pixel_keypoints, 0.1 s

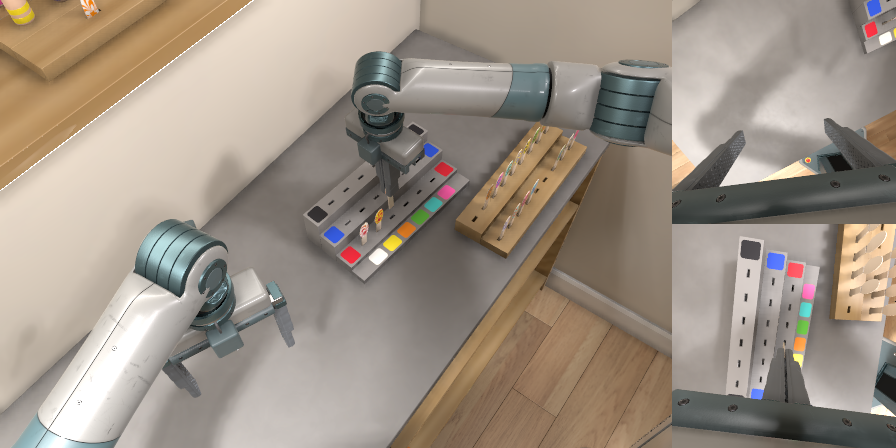R 96 -67 1047, 14 51 85, 71 55 -45, 1. L -128 184 786, 8 56 82, 88 -44 21, 128. Base. Camera 952, -8 -56 -82

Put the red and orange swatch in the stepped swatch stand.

R549395517550452514556458516 B500500500
